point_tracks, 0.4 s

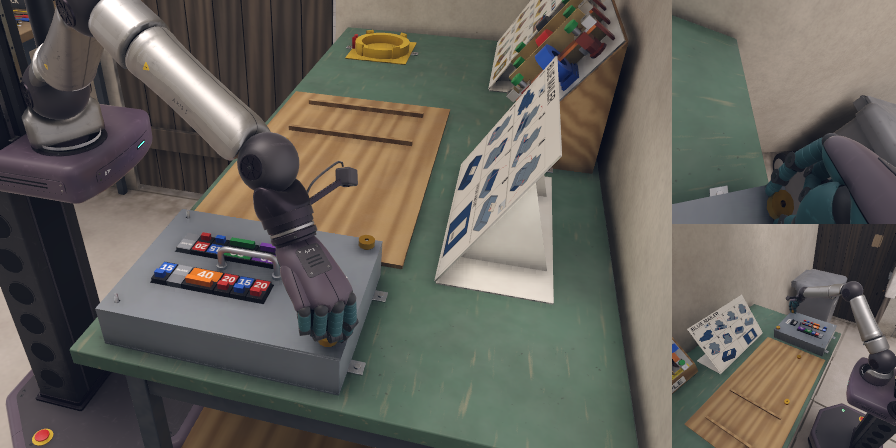R -9 144 823, -1 82 57, 56 47 -68, 4, tips 5 32 125, 27 56 125, 7 45 70, -10 41 62, -22 41 56. Base. Camera 672, 1 -83 -56
0: (328.3, 260.3, 0.754)
1: (323.0, 326.7, 0.831)
2: (333.2, 337.5, 0.815)
3: (0.005, 0.032, 0.125)
4: (0.027, 0.056, 0.125)
5: (0.007, 0.045, 0.070)
6: (-0.010, 0.041, 0.062)
7: (-0.022, 0.041, 0.056)
base: (0.000, 0.000, 0.000)

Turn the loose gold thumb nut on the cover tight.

0: (328.5, 260.5, 0.754)
1: (324.2, 327.9, 0.829)
2: (332.6, 336.9, 0.816)
3: (0.019, 0.047, 0.120)
4: (0.020, 0.044, 0.119)
6: (-0.010, 0.041, 0.061)
